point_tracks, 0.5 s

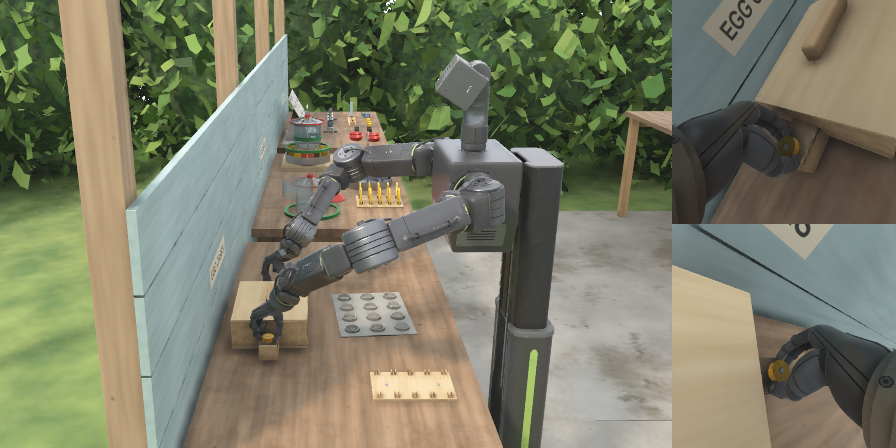R -179 172 2076, -1 95 32, -78 -20 59, 31, tips 13 17 104, 20 61 106, 5 61 105, -8 33 56, -18 33 50. L -167 279 1760, 1 95 31, 88 14 -46, 26, tips 13 -20 104, 20 -58 105, 5 -59 105, -8 -34 53, -19 -33 49. Base. Camera 882, 0 -95 -32
0: (272.7, 243.3, 2.038)
1: (280.0, 284.0, 2.061)
2: (267.4, 279.7, 2.091)
3: (0.013, 0.017, 0.104)
4: (0.020, 0.061, 0.106)
5: (0.005, 0.061, 0.105)
6: (-0.008, 0.033, 0.056)
7: (-0.018, 0.033, 0.050)
10: (265.6, 291.0, 1.723)
11: (275.5, 337.6, 1.750)
12: (259.8, 333.6, 1.771)
13: (0.013, -0.020, 0.104)
14: (0.020, -0.058, 0.105)
15: (0.005, -0.059, 0.105)
16: (-0.008, -0.034, 0.053)
17: (-0.019, -0.033, 0.049)
base: (0.000, 0.000, 0.000)

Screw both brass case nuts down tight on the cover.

0: (272.9, 243.1, 2.039)
1: (282.5, 281.6, 2.078)
2: (265.2, 281.8, 2.076)
4: (0.020, 0.060, 0.106)
5: (0.005, 0.060, 0.105)
6: (-0.008, 0.033, 0.055)
7: (-0.017, 0.033, 0.050)
10: (265.9, 291.1, 1.722)
11: (276.2, 335.1, 1.763)
12: (258.4, 336.0, 1.757)
13: (0.013, -0.021, 0.103)
16: (-0.008, -0.034, 0.054)
